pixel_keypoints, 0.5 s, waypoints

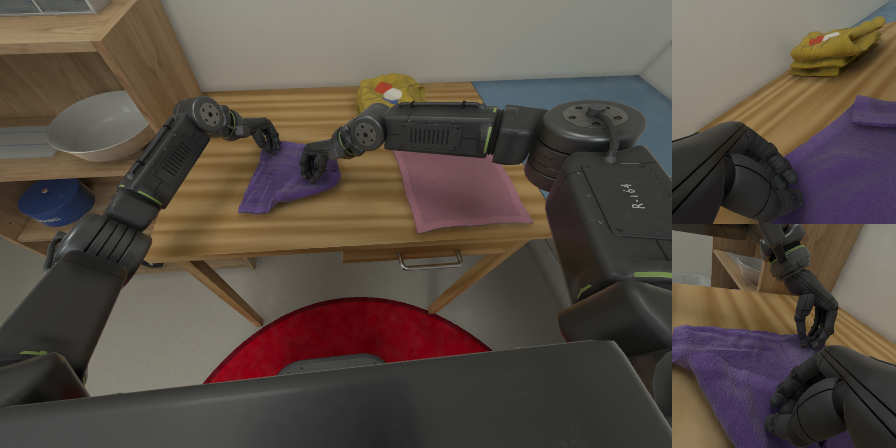R -62 -110 617, -30 70 64, -71 -61 34, 6, tips 13 30 105, 18 49 105, 4 49 105, -11 50 102, -23 51 91. L -161 -196 679, 35 53 77, -36 84 -42, 5, tips 13 -31 104, 17 -48 105, 4 -49 105, -11 -49 102, -23 -51 92. Base. Head -6 57. Camera 1264, 0 -54 -84

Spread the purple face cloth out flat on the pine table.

R496369485486445484476434489t500500500m500500500r501499500l500500500 L411329507436395503441382507t500500500i500500500m500499500r499495503l500499500 B500500500 E500499
